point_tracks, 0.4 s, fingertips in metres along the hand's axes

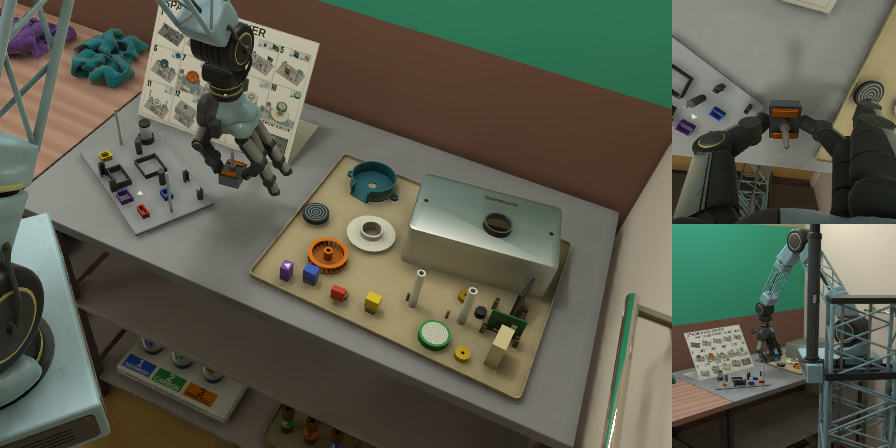R -207 -113 1291, -6 70 71, 96 22 -14, 36, tips 0 -30 176, 30 103 173, 0 29 178, -30 98 176. Base. Camera 1823, 9 -69 -72
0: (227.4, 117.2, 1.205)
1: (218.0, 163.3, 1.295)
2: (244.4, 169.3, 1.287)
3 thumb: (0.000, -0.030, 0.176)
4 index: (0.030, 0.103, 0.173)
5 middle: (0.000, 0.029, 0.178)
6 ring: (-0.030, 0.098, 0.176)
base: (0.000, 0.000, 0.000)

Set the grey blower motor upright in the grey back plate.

0: (196.4, 102.9, 1.214)
1: (191.7, 152.0, 1.300)
2: (212.6, 152.6, 1.302)
3 thumb: (0.000, -0.016, 0.172)
4 index: (0.030, 0.108, 0.170)
5 middle: (0.000, 0.007, 0.171)
